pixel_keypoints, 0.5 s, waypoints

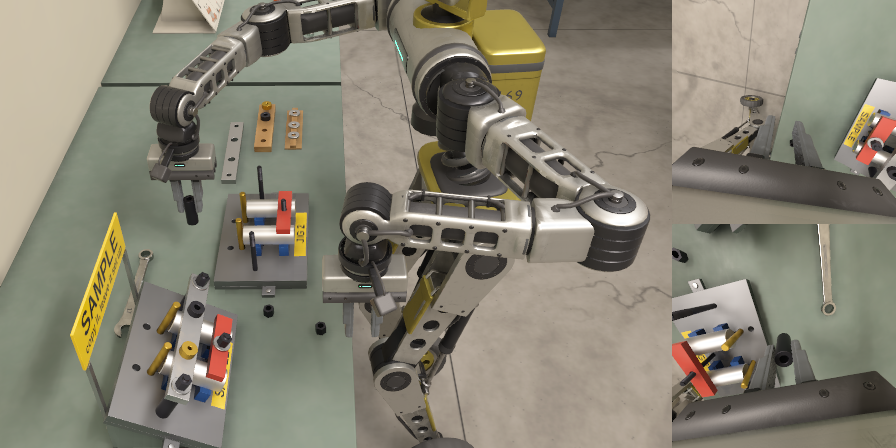R -270 -36 1283, 0 76 65, -100 1 -2, 21. L 37 146 988, 0 76 65, -100 1 -2, 26. Base. Camera 924, 0 -76 -65

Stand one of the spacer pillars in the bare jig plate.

R400386430411471434400472435 L527561500 B500500500
